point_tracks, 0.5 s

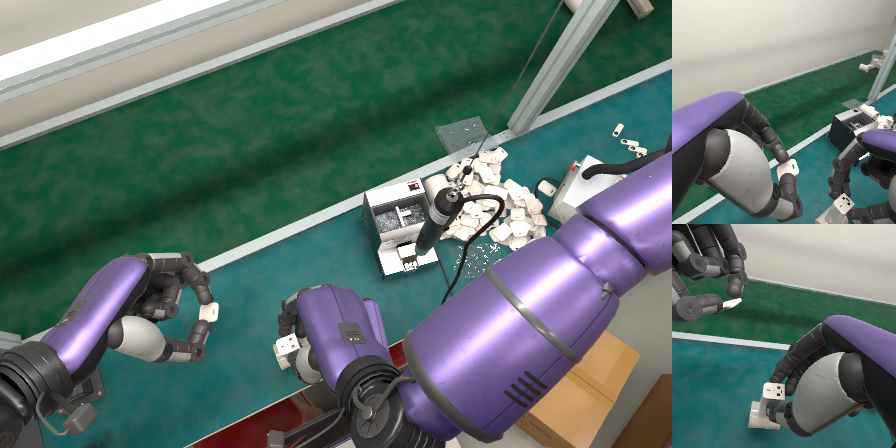R -73 214 852, -36 38 85, -9 -92 38, 22, tips 27 56 217, 42 106 219, 11 103 218, -18 74 100, -38 72 91. L -208 141 764, 58 25 77, 8 93 -36, 10, tips 28 -54 196, 31 -103 199, 11 -78 112, -17 -74 101, -38 -72 91. Camera 1056, 0 -35 -94
0: (316.2, 328.9, 0.750)
1: (295.4, 353.6, 0.844)
2: (293.9, 330.0, 0.860)
3: (0.027, 0.056, 0.217)
4: (0.042, 0.106, 0.219)
5: (0.011, 0.103, 0.218)
6: (-0.018, 0.074, 0.100)
7: (-0.038, 0.072, 0.091)
10: (139.5, 301.2, 0.671)
11: (206.3, 319.6, 0.759)
12: (206.7, 301.3, 0.770)
13: (0.028, -0.054, 0.196)
14: (0.031, -0.103, 0.199)
15: (0.011, -0.078, 0.112)
16: (-0.017, -0.074, 0.101)
17: (-0.038, -0.072, 0.091)

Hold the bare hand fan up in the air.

0: (314.0, 336.3, 0.775)
1: (294.8, 357.7, 0.871)
2: (293.0, 342.9, 0.881)
3: (0.028, 0.060, 0.216)
4: (0.041, 0.102, 0.218)
5: (0.011, 0.104, 0.218)
7: (-0.037, 0.072, 0.091)
10: (140.1, 300.4, 0.672)
11: (206.2, 316.6, 0.761)
12: (206.6, 304.3, 0.768)
13: (0.028, -0.059, 0.194)
14: (0.032, -0.098, 0.196)
15: (0.011, -0.077, 0.113)
16: (-0.018, -0.075, 0.100)
